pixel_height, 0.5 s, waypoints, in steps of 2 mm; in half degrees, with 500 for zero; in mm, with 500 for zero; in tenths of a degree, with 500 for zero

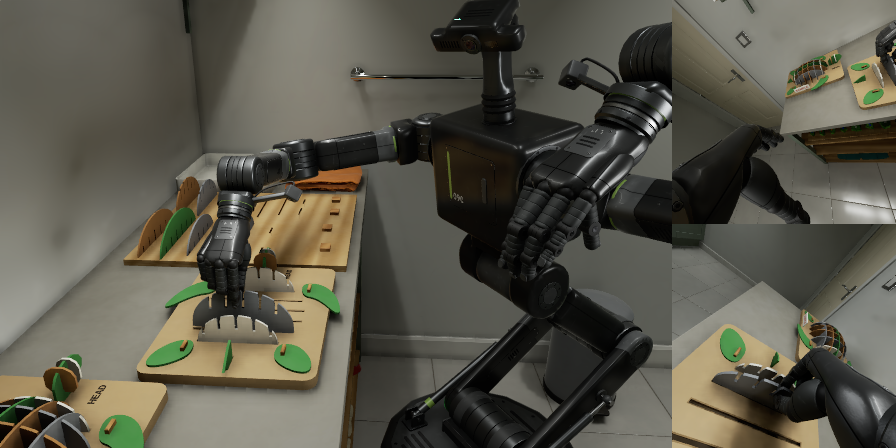R -177 479 836, 1 100 -8, -18 -7 -98, 0, tips 15 38 125, 16 53 126, 6 44 68, -10 41 61, -21 40 55. L 231 253 542, 0 100 0, 90 0 43, 96, tips 15 12 123, 21 -106 124, 4 -106 125, -13 -107 122, -28 -104 102. Base. Camera 1362, 0 38 93, 100 1 0

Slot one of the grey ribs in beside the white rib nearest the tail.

R233305435499500494500t500504499i500497499m500500501r500500500l500500500 L552249554500500500500 B500500500
